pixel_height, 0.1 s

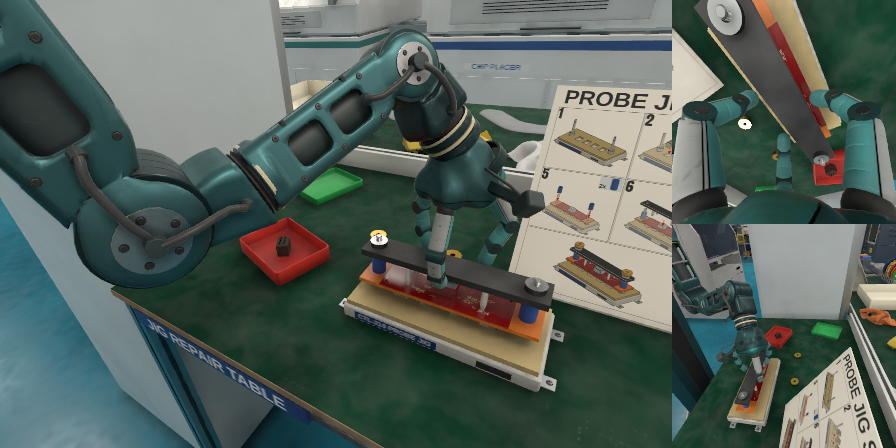R 127 305 384, 1 100 0, -100 1 5, 69, tips 0 -42 152, 37 21 152, -37 21 152. Base. Camera 408, -4 53 84, 100 8 0

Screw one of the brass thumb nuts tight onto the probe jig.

R454235134500500500499t500499500i500500500m499500500 B500500500
